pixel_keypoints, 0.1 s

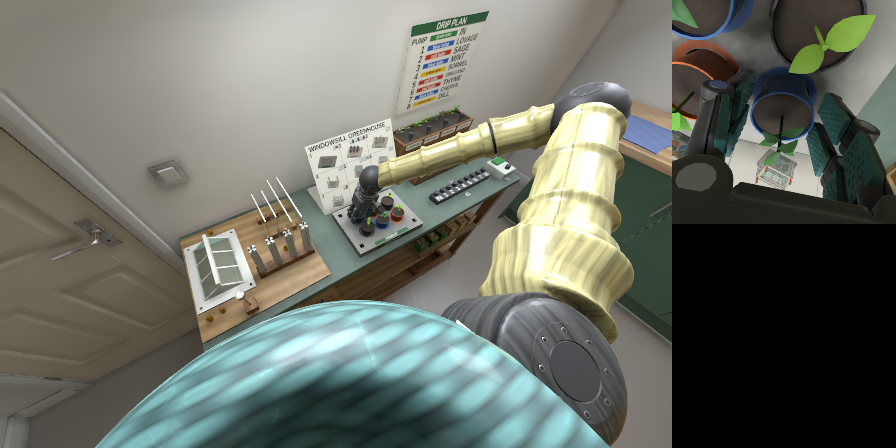R 94 -41 959, -10 45 89, -88 39 -29, 58. Base. Head -25 53. Camera 1666, 0 -60 -80

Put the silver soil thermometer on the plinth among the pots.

R529454481 B500500500 E501500
